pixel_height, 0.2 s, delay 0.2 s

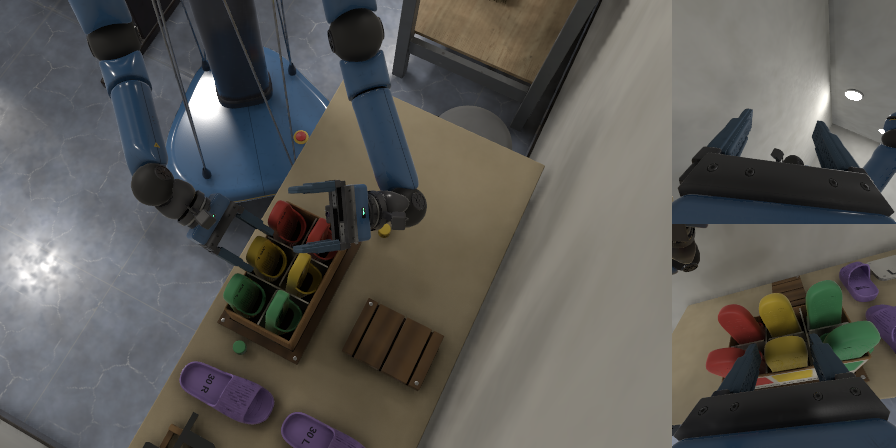R -149 1212 356, 77 53 -37, -46 6 -88, 69. L -54 1014 346, -81 -51 -28, -8 -38 92, 84. Base. Camera 1367, 0 95 32, 100 0 0

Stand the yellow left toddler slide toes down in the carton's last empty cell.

R225225213500500500525 L300218352500500500500 B500500500
